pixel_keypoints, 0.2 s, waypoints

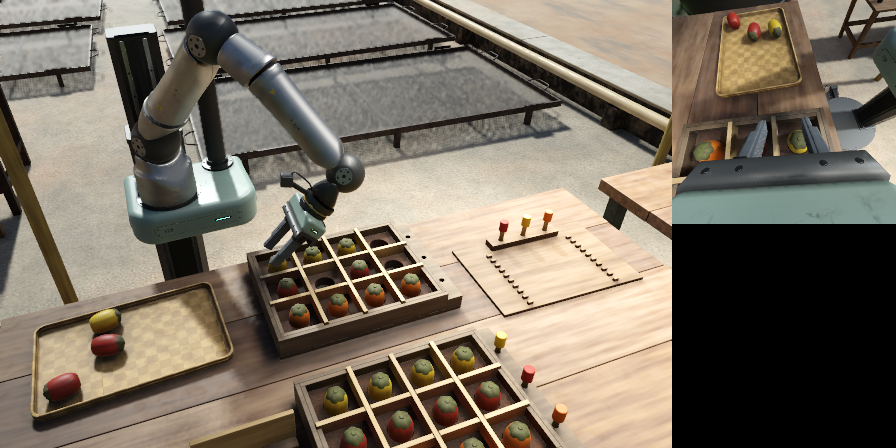R -129 58 1111, -66 71 26, -30 -56 77, 49. Base. Camera 802, -1 -81 -59

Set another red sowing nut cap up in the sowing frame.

R451495478416572480411540481 B500500500
